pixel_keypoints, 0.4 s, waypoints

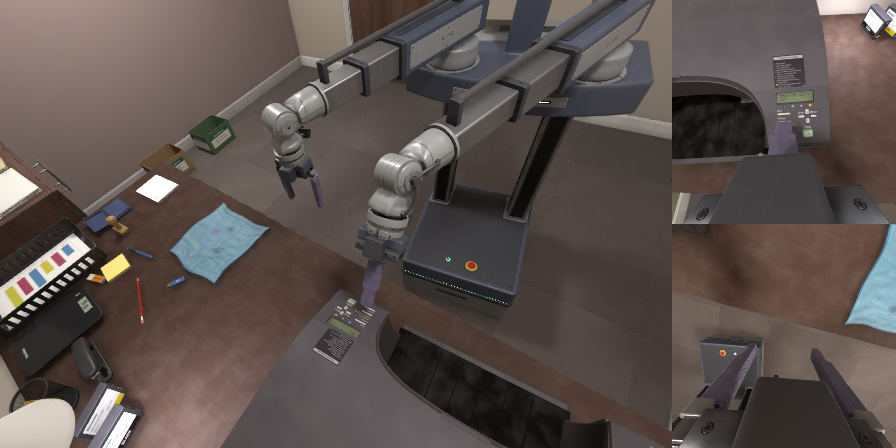R -82 -69 856, 15 62 77, -89 -26 39, 80. L 59 141 598, -17 93 33, -85 -31 42, 0. Camera 791, -15 -62 -77

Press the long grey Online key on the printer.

R457411503485468503453455502 L544525503525607504537615501
